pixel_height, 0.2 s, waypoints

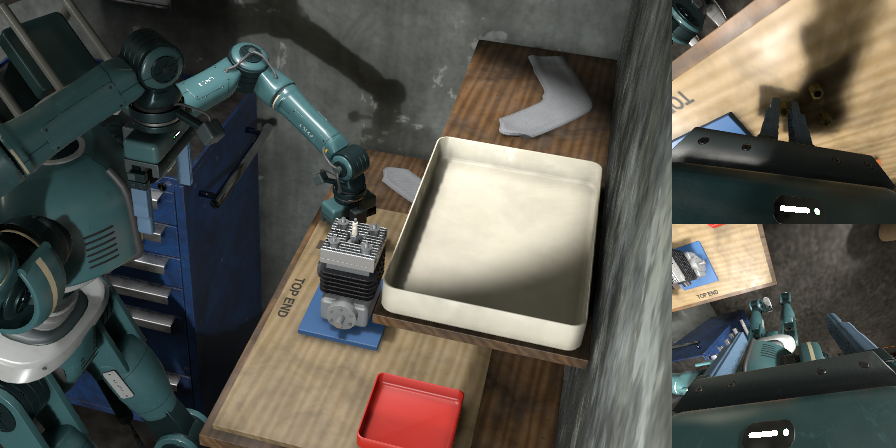R -209 713 1006, 0 100 0, -29 0 -96, 110. L 61 1205 1549, 1 100 -1, 83 0 56, 13. Base. Camera 1240, 2 60 80, 100 -3 0

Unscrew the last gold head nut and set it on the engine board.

R165198527 L346247025500500500487 B500500500
